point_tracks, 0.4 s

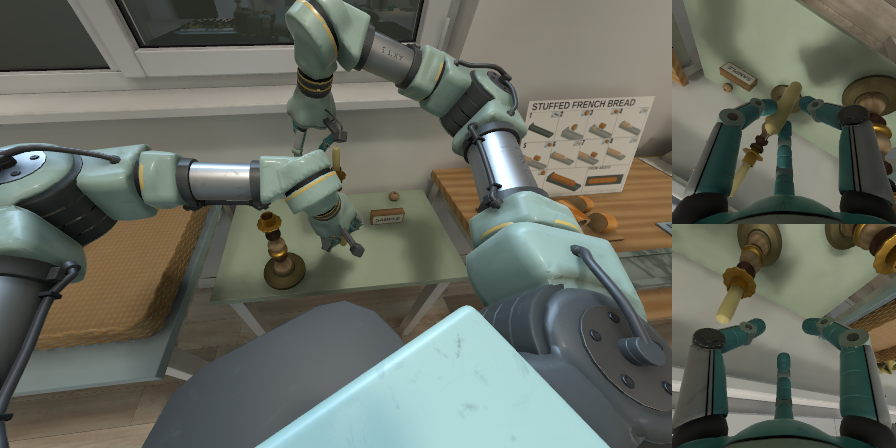R -65 -182 528, -18 39 90, -98 3 -21, 48, tips 0 -32 146, 28 16 147, -28 16 146. L 14 12 531, 22 29 93, -43 89 -18, 27, tips 0 28 147, 16 -8 148, -16 -8 148. Base. Head -29 48. Camera 1319, 0 -67 -74
0: (311.7, 100.8, 0.420)
1: (321.6, 146.5, 0.535)
2: (292.5, 145.2, 0.521)
3: (0.000, -0.032, 0.146)
4: (0.028, 0.016, 0.147)
5: (-0.028, 0.016, 0.146)
10: (328.2, 210.5, 0.419)
11: (336.8, 236.7, 0.527)
12: (345.1, 219.2, 0.535)
13: (0.000, 0.028, 0.147)
14: (0.016, -0.008, 0.148)
15: (-0.016, -0.008, 0.148)
base: (0.000, 0.000, 0.000)
head: (-0.501, 0.835)

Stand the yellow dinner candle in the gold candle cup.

0: (311.6, 100.8, 0.420)
1: (321.5, 146.4, 0.535)
2: (292.5, 145.2, 0.521)
3: (0.000, -0.033, 0.146)
10: (278.7, 180.2, 0.361)
11: (298.0, 212.3, 0.472)
12: (302.5, 198.6, 0.479)
13: (0.000, 0.028, 0.146)
14: (0.005, -0.007, 0.144)
15: (-0.005, -0.006, 0.144)
head: (-0.499, 0.835)
